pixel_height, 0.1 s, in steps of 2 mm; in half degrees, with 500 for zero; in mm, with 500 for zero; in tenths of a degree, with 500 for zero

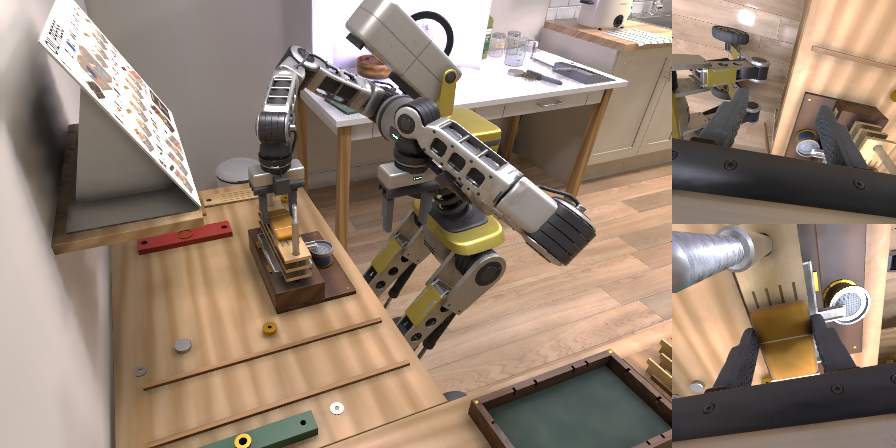R -118 591 906, 0 100 1, 93 0 38, 52. L 143 517 778, 0 100 0, -93 0 -37, 67. Base. Camera 1539, 1 56 83, 100 -2 0

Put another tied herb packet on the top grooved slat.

R278214474500500500511 L404220511 B500500500
